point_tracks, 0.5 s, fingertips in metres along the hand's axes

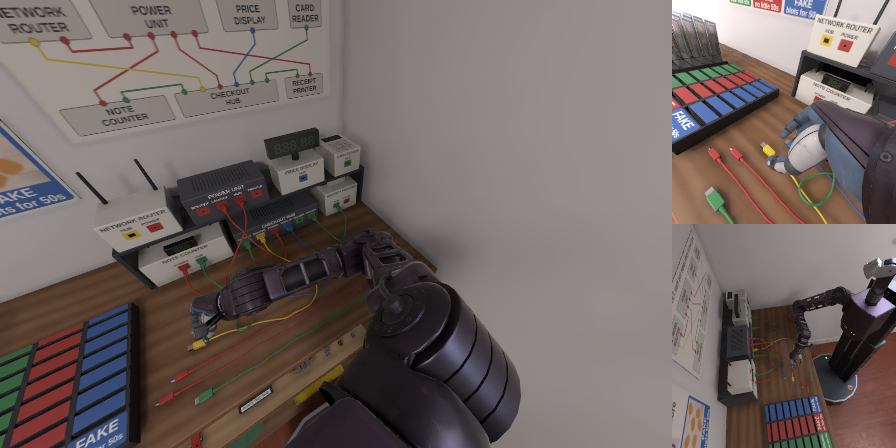R -292 230 485, -35 87 34, -77 -47 43, 18, tips 13 18 104, 13 60 105, 5 37 62, -8 34 55, -18 33 50. Base. Head -52 45. Camera 623, 0 -71 -71
0: (209.1, 286.3, 0.444)
1: (204.8, 335.4, 0.477)
2: (196.0, 323.6, 0.493)
3 thumb: (0.013, 0.018, 0.104)
4 index: (0.013, 0.060, 0.105)
5 middle: (0.005, 0.037, 0.062)
6 ring: (-0.008, 0.034, 0.055)
7 little: (-0.018, 0.033, 0.050)
base: (0.000, 0.000, 0.000)
head: (-0.908, 0.784)

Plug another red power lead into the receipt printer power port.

0: (207.8, 324.0, 0.462)
1: (189.4, 367.9, 0.486)
2: (186.7, 351.8, 0.508)
4 index: (0.013, 0.061, 0.106)
head: (-0.906, 0.784)
